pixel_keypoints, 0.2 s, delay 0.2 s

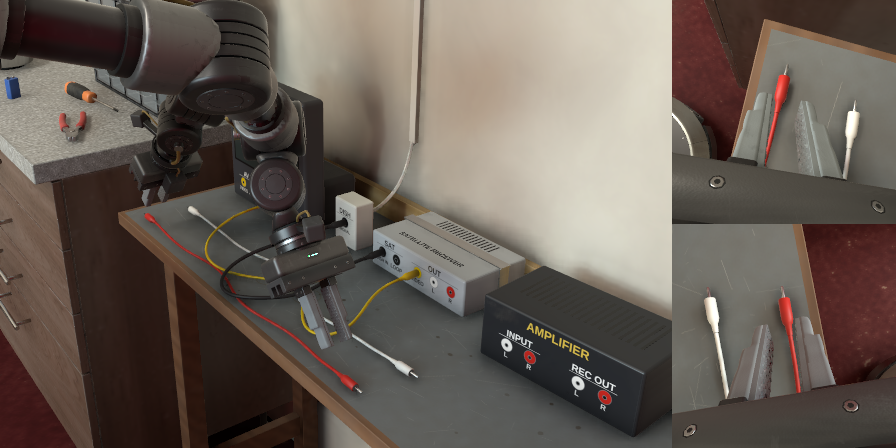R -2 145 1092, 36 93 -10, -81 26 -53, 20. L -325 -49 1508, -36 52 78, 80 -26 54, 21. Camera 656, 0 -91 -42

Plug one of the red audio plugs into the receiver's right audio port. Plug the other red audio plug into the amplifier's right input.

R478588498520710496498724498 L327427524325478522307485524
